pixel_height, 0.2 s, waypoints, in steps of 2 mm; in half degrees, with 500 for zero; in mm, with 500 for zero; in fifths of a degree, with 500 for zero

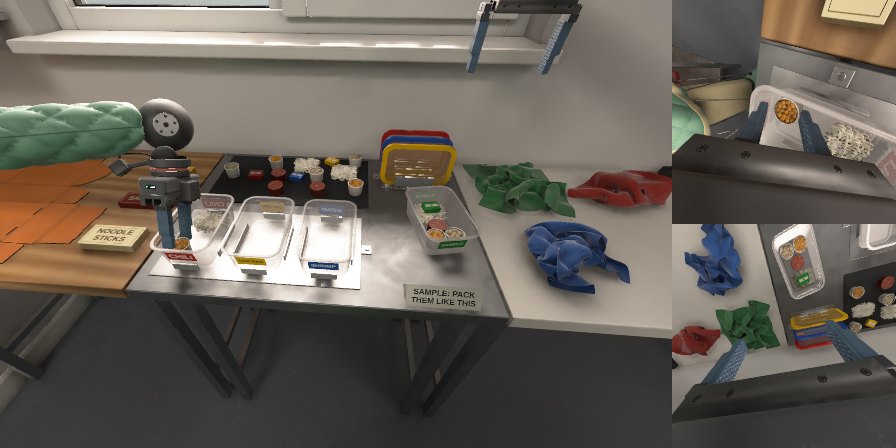R 296 127 544, 0 100 0, -100 0 8, 110. L -310 396 391, -4 88 -47, 7 47 88, 44. Head 5 42. Camera 1266, 0 68 74, 100 0 0

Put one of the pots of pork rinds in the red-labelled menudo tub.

R507064569500500500500 L176225446
